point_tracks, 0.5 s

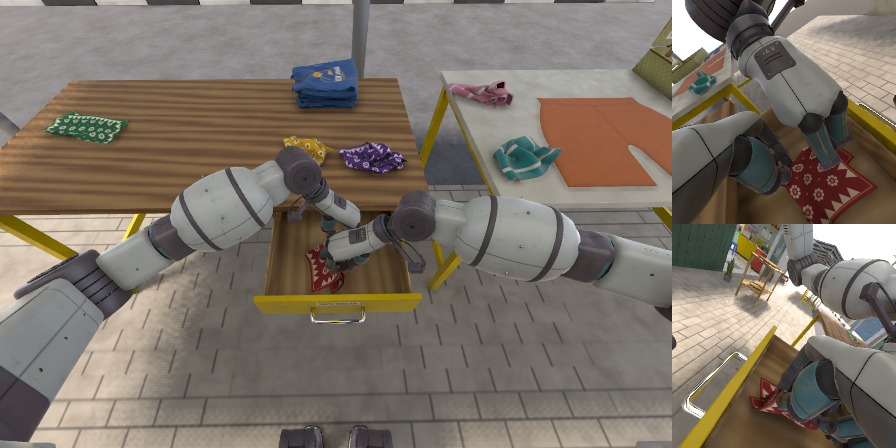R 13 111 685, -14 53 83, -99 -7 -13, 0, tips 22 51 151, 29 71 154, 6 69 153. L 1 39 736, -15 58 80, -99 -7 -13, 0, tips 23 -54 151, 31 -71 154, 6 -66 152. Base. Head 0 56. Camera 1405, 0 -56 -83
0: (348.7, 244.1, 0.585)
1: (343.8, 265.8, 0.686)
2: (336.2, 265.4, 0.684)
3: (0.022, 0.051, 0.151)
4: (0.029, 0.071, 0.154)
5: (0.006, 0.069, 0.153)
10: (342.7, 210.7, 0.639)
11: (331.7, 236.8, 0.734)
12: (338.8, 237.3, 0.737)
13: (0.023, -0.054, 0.151)
14: (0.031, -0.071, 0.154)
15: (0.006, -0.066, 0.152)
base: (0.000, 0.000, 0.000)
head: (0.001, 0.976)

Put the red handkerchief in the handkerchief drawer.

0: (354.8, 244.9, 0.589)
1: (348.7, 266.4, 0.690)
2: (341.2, 266.0, 0.688)
3: (0.024, 0.071, 0.143)
4: (0.029, 0.054, 0.148)
5: (0.007, 0.063, 0.150)
10: (348.0, 211.8, 0.643)
11: (336.5, 237.7, 0.738)
12: (343.5, 238.1, 0.741)
13: (0.024, -0.073, 0.143)
14: (0.029, -0.054, 0.147)
15: (0.006, -0.063, 0.150)
head: (0.001, 0.975)
